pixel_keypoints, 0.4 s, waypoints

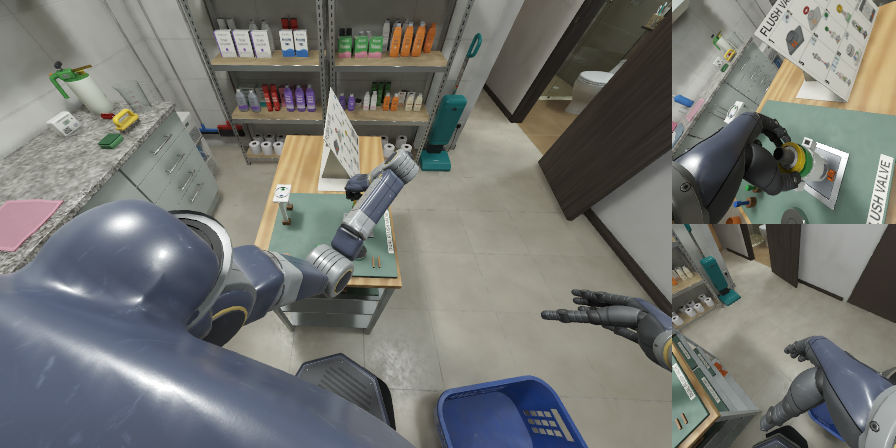R 429 151 417, -39 12 91, 90 -16 40, 96, tips 15 -12 123, 21 106 124, 4 106 125, -13 107 122, -28 104 102. L 83 -82 765, 1 60 80, 76 52 -40, 45, tips 16 -13 124, 24 -73 126, 6 -73 125, -10 -40 66, -21 -39 59. Head 32 53. Camera 728, -1 -60 -80

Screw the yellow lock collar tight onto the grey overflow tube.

R842648499 L527422503525471500523455504t501469493i498516496m500515495r500500495l501500497
